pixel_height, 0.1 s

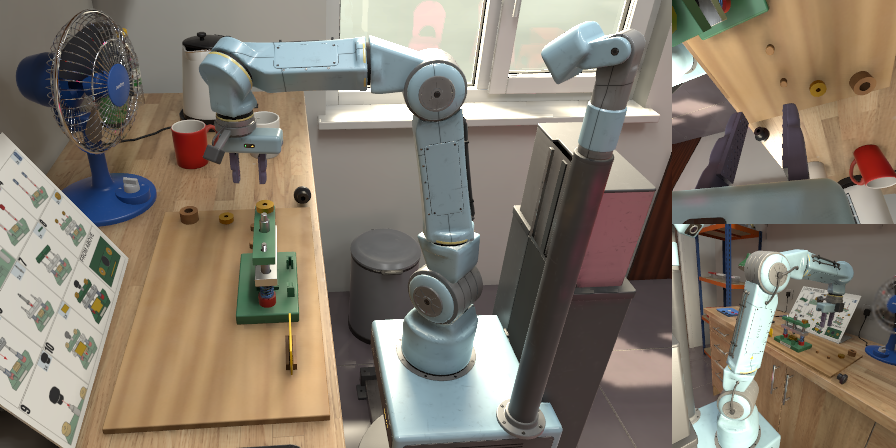R -164 508 936, 0 100 0, -100 0 4, 35. Base. Camera 664, 1 54 84, 100 -1 0

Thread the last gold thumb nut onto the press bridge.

R234177144500454500500 B500500500
